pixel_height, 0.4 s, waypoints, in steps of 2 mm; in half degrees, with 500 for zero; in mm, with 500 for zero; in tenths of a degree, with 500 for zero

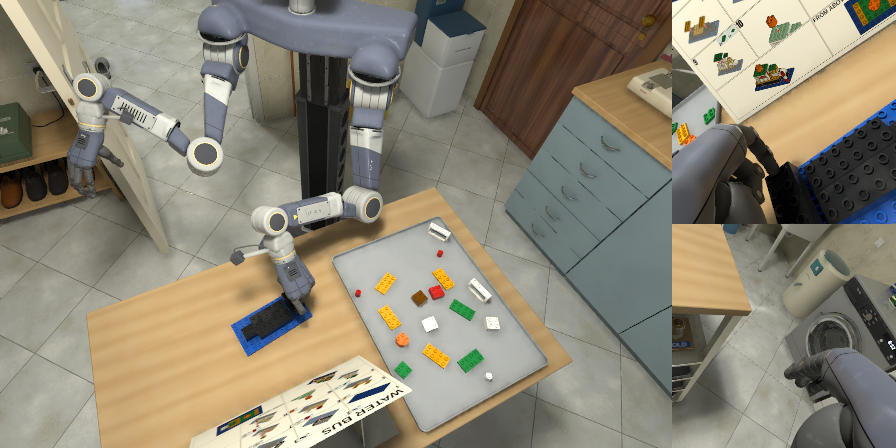R -594 804 700, 0 100 0, -36 0 -93, 96, tips 15 -12 123, 21 106 124, 4 106 125, -13 107 122, -28 104 102. L -77 934 413, -1 100 0, -55 0 83, 30, tips 16 -16 108, 16 -78 109, 6 -45 62, -10 -43 56, -22 -42 51. Base. Camera 1845, 3 82 58, 100 -4 0

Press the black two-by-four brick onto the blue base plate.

R104178520 L292300452499502501485t501491498i501508498m500500500r500500500l501501500 B500500500
